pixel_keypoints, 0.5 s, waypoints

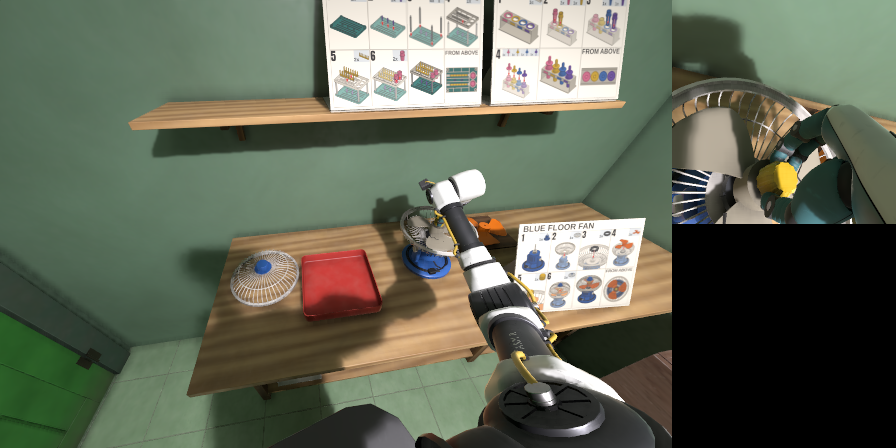R 367 -14 789, 1 78 63, 37 -59 72, 24, tips 16 27 124, 24 66 125, 6 66 125, -10 42 56, -22 41 51. Base. Camera 704, 0 -77 -63

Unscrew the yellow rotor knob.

R614449499606496507600489492t501531489i498484495m500486495r500501500l500500500
